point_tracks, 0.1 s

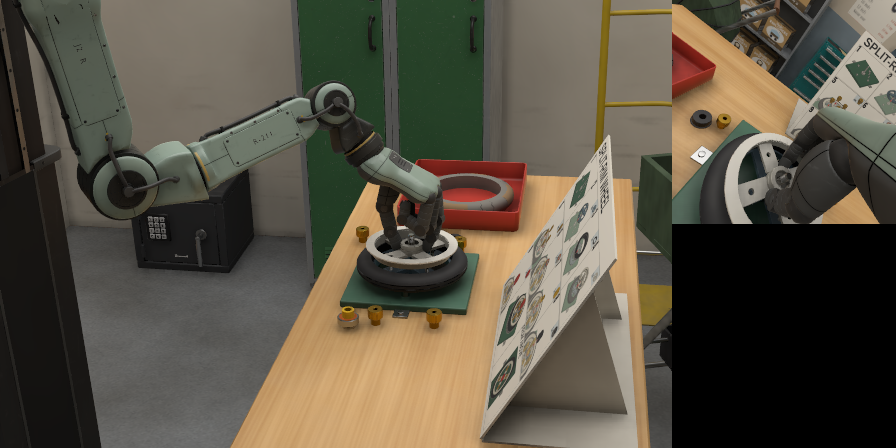R 124 27 1722, 5 91 41, 97 5 -23, 18, tips 20 30 149, 21 79 150, 8 54 76, -14 52 67. Camera 804, -5 -91 -41
0: (410.8, 170.2, 1.673)
1: (400.6, 238.9, 1.726)
2: (423.6, 240.2, 1.717)
3: (0.020, 0.030, 0.149)
4: (0.021, 0.079, 0.150)
5: (0.008, 0.054, 0.076)
6: (-0.014, 0.052, 0.067)

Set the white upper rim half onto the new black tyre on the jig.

0: (410.8, 172.1, 1.674)
1: (405.4, 241.0, 1.726)
2: (418.9, 241.8, 1.720)
3: (0.022, 0.042, 0.146)
4: (0.021, 0.067, 0.148)
6: (-0.014, 0.052, 0.068)
